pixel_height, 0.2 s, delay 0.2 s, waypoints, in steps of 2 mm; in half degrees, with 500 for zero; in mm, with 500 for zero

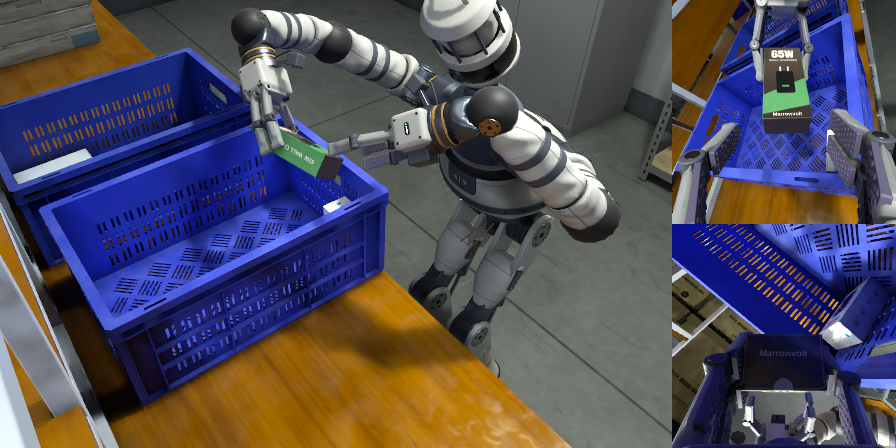R -110 586 869, 26 57 -78, 52 60 61, 57. L 9 552 791, -81 48 32, 57 57 59, 84. Camera 1763, -2 66 75, 100 3 0

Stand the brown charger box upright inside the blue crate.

R276145587501494517494 L370147614500500500500
